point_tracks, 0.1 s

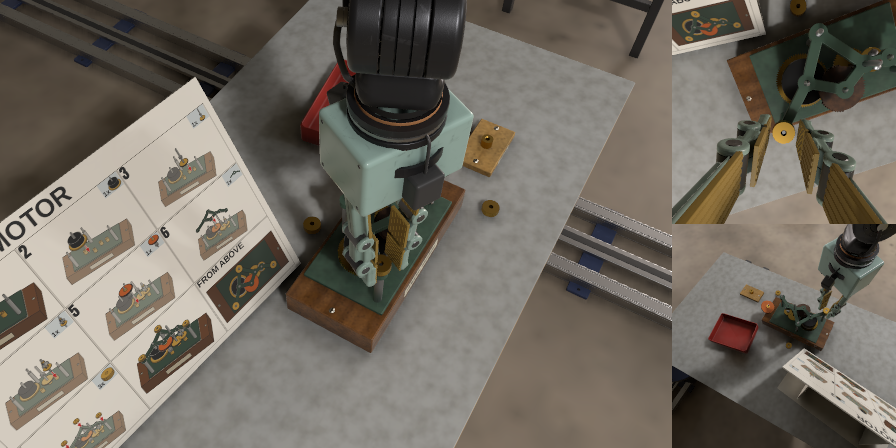R 53 38 820, 0 58 82, 85 -42 30, 32. Camera 834, 0 -58 -81
0: (387.0, 192.8, 0.722)
1: (362.0, 265.5, 0.812)
2: (398.9, 246.1, 0.827)

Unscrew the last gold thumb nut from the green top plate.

0: (386.9, 192.8, 0.722)
1: (365.0, 260.3, 0.816)
2: (395.9, 251.2, 0.824)
